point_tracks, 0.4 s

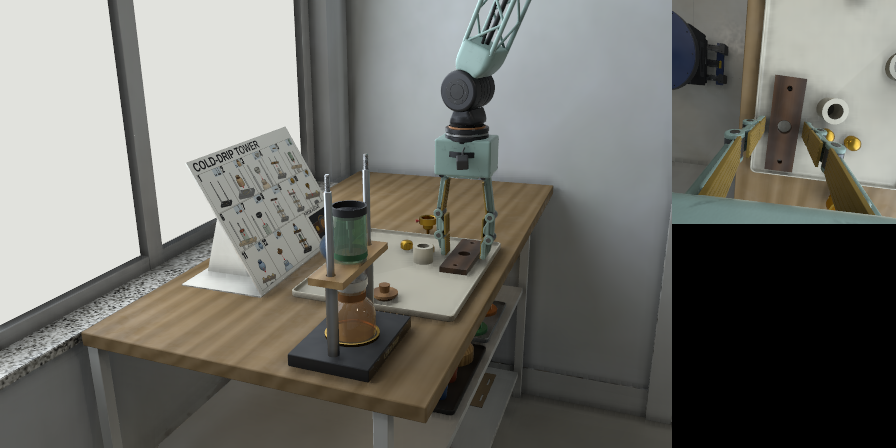R 283 46 1484, 4 95 30, -91 -9 41, 74. Camera 546, -3 -95 -31
0: (464.8, 191.2, 1.448)
1: (485.1, 246.3, 1.464)
2: (443.1, 241.8, 1.503)

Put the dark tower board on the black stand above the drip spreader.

0: (464.8, 193.0, 1.449)
1: (484.8, 248.1, 1.466)
2: (442.8, 243.3, 1.504)
